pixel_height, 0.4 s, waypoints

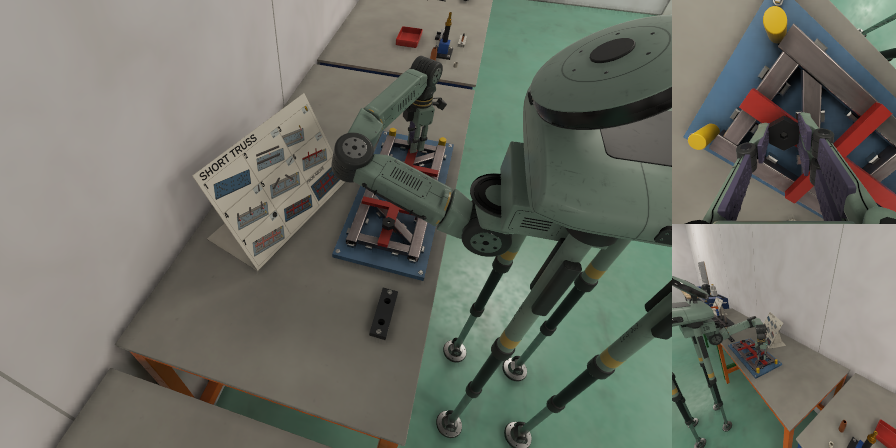R 248 844 1073, 0 100 0, 33 0 -94, 32. Base. Camera 919, 0 76 65, 100 0 0

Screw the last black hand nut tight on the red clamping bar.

R413142075500603500491 B499499500
